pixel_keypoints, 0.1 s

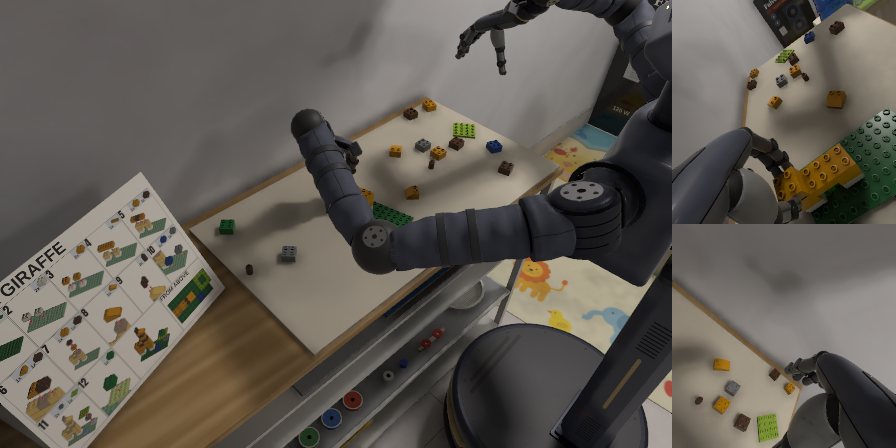R 343 -385 1246, 0 72 70, -71 -49 50, 96, tips 15 -12 123, 21 106 124, 4 106 125, -13 107 122, -28 104 102. L 15 -110 1255, -1 72 70, -56 57 -60, 26, tips 15 -26 124, 23 -67 125, 6 -66 125, -10 -43 56, -22 -41 51. Camera 889, 0 -72 -70

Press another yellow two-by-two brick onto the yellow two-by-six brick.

R653182500 L506370504502438507508427500t502474491i499513496m500513495r500500500l500500500
